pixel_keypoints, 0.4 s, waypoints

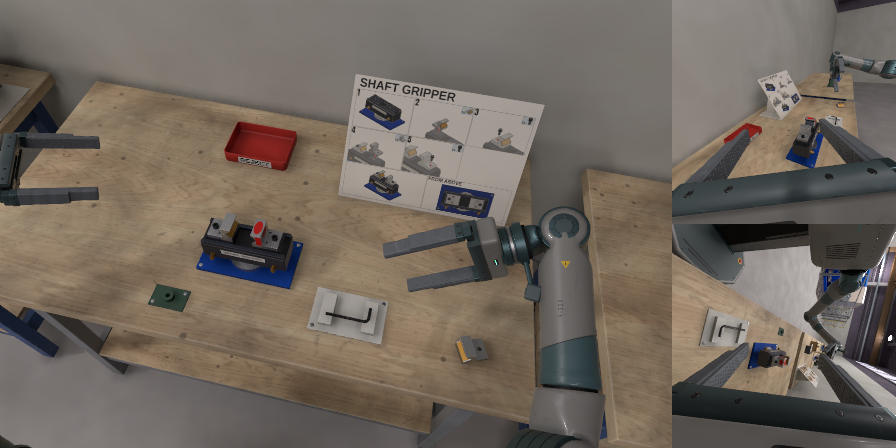R 117 77 800, -92 24 32, -40 -50 -76, 128. L -452 -106 854, 92 -5 38, 29 75 -59, 128. Base. Camera 941, 3 -56 -83

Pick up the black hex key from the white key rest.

R635542500 L273411512337472488349391502 B500500500
